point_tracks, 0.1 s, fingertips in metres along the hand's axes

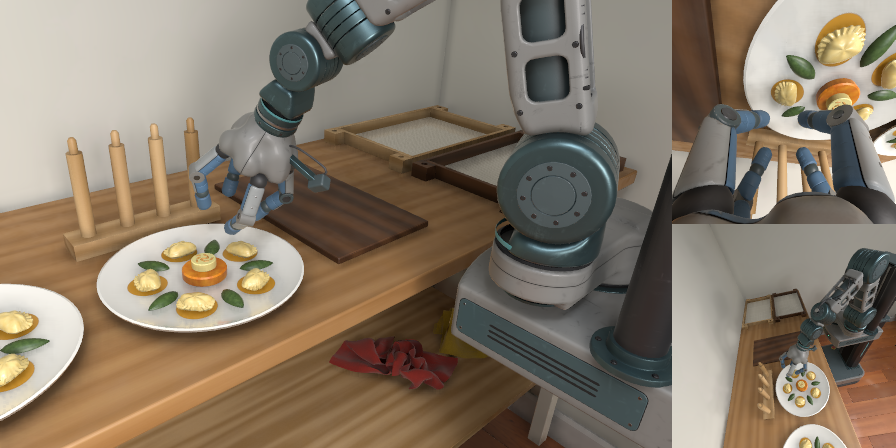R -154 -28 825, -46 66 60, -87 -20 -45, 58, tips 0 -39 158, 38 0 158, 0 38 158, -38 0 158. Base. Camera 435, 4 -89 -45
0: (261.7, 144.1, 0.753)
1: (255.3, 209.6, 0.843)
2: (205.2, 198.4, 0.808)
3 thumb: (0.000, -0.039, 0.158)
4 index: (0.038, 0.000, 0.158)
5 middle: (0.000, 0.038, 0.158)
6 ring: (-0.038, 0.000, 0.158)
base: (0.000, 0.000, 0.000)

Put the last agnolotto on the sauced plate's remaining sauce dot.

0: (271.9, 110.9, 0.750)
1: (277.5, 183.8, 0.848)
2: (200.8, 164.9, 0.795)
3 thumb: (0.000, -0.059, 0.158)
4 index: (0.059, 0.000, 0.158)
5 middle: (0.000, 0.059, 0.158)
6 ring: (-0.059, 0.000, 0.158)
